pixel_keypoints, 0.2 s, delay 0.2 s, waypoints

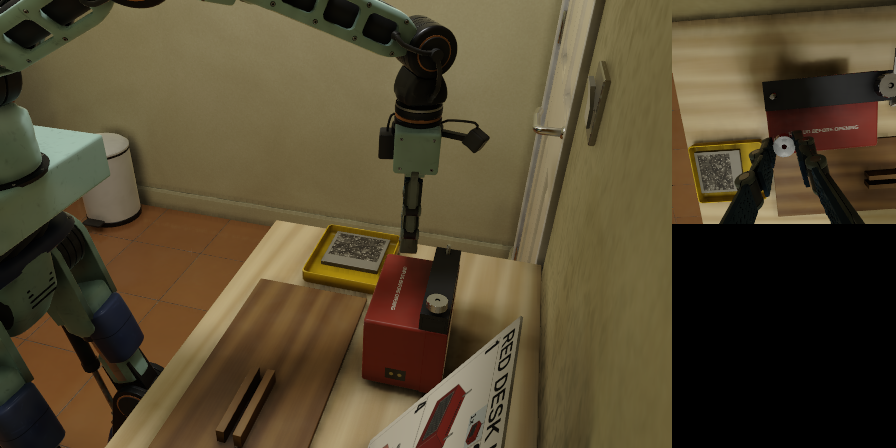R 110 14 892, 0 85 53, -10 52 -85, 25. Base. Camera 660, 0 -85 -53

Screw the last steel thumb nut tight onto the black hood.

R594387483586488480587506490 B500500500
